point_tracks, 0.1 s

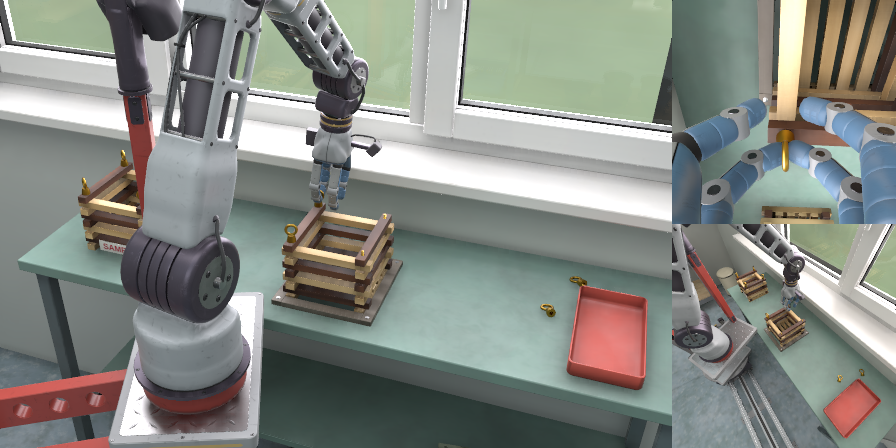R -15 -54 1472, -9 84 54, -27 50 -82, 23, tips 18 -20 147, 18 19 146, -18 9 146, -18 -5 143. Base. Camera 1584, 0 -86 -52
0: (333.0, 139.8, 1.407)
1: (330.5, 190.0, 1.490)
2: (324.3, 200.5, 1.454)
3: (0.018, -0.020, 0.147)
4: (0.018, 0.019, 0.146)
5: (-0.018, 0.009, 0.146)
6: (-0.018, -0.005, 0.143)
base: (0.000, 0.000, 0.000)

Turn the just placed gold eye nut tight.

0: (332.6, 140.8, 1.404)
1: (331.5, 190.6, 1.488)
2: (322.3, 200.7, 1.454)
4: (0.018, 0.020, 0.146)
5: (-0.018, -0.009, 0.137)
6: (-0.018, 0.008, 0.136)
